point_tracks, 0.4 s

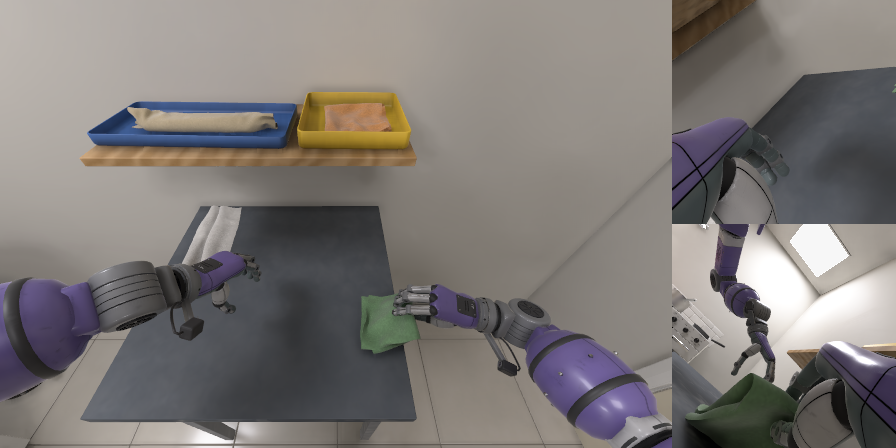R 134 180 530, -79 22 58, -58 -58 -57, 0, tips 16 43 122, 21 57 125, 3 57 124, -13 53 122. L -191 138 531, 6 62 78, -42 73 -54, 59, tips 15 -10 124, 21 -84 125, 4 -84 125, -13 -85 122. Base. Head 0 45. Camera 560, 0 -71 -70
0: (463.2, 309.2, 0.461)
1: (402.4, 312.6, 0.535)
2: (398.2, 308.8, 0.524)
3: (0.016, 0.043, 0.122)
4: (0.021, 0.057, 0.125)
5: (0.003, 0.057, 0.124)
6: (-0.013, 0.053, 0.122)
10: (217.3, 261.1, 0.436)
11: (229.4, 308.0, 0.509)
12: (253.3, 274.3, 0.552)
13: (0.015, -0.010, 0.124)
14: (0.021, -0.084, 0.125)
15: (0.004, -0.084, 0.125)
16: (-0.013, -0.085, 0.122)
base: (0.000, 0.000, 0.000)
head: (-0.001, 0.780)

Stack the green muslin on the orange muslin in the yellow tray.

0: (460.7, 299.4, 0.438)
1: (398.9, 305.0, 0.516)
2: (394.1, 301.1, 0.505)
3: (0.017, 0.057, 0.116)
4: (0.020, 0.044, 0.120)
5: (0.004, 0.053, 0.122)
10: (217.4, 261.2, 0.437)
11: (229.3, 308.1, 0.509)
12: (253.3, 274.2, 0.552)
